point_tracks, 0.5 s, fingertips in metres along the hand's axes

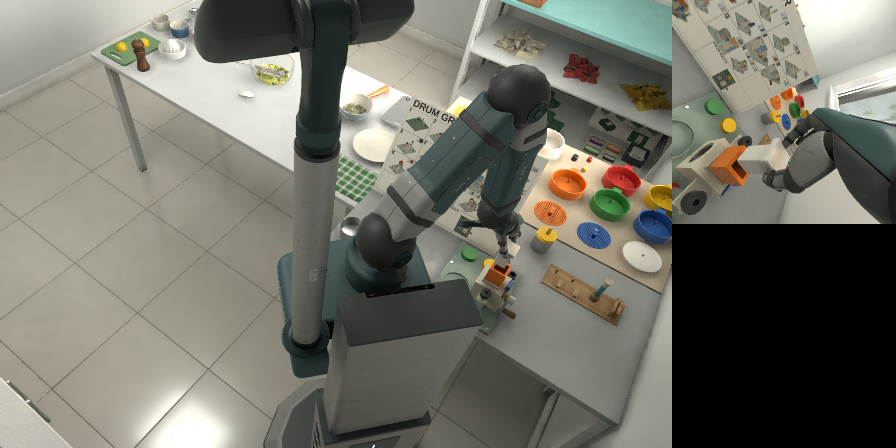R 456 59 1313, 24 76 60, 57 -61 55, 25, tips 17 19 124, 15 73 125, 6 45 63. Base. Camera 2150, 7 -63 -78
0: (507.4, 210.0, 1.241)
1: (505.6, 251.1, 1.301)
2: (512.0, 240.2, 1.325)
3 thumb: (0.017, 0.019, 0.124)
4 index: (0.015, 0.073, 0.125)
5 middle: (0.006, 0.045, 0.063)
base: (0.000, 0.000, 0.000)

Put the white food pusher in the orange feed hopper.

0: (509.0, 212.7, 1.242)
1: (508.4, 251.9, 1.306)
2: (512.7, 244.7, 1.322)
3 thumb: (0.017, 0.030, 0.123)
4 index: (0.017, 0.062, 0.123)
